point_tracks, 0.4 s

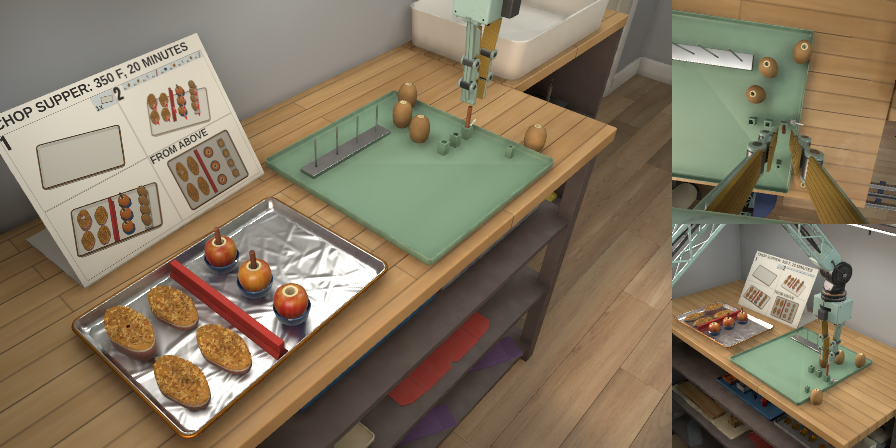R 290 -282 1259, 0 77 64, 70 -46 55, 24. Camera 728, -1 -76 -65
0: (481.9, 32.8, 1.182)
1: (467.2, 91.9, 1.247)
2: (479.1, 84.9, 1.271)

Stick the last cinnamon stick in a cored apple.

0: (480.9, 34.9, 1.182)
1: (466.4, 93.7, 1.248)
2: (478.4, 86.4, 1.272)
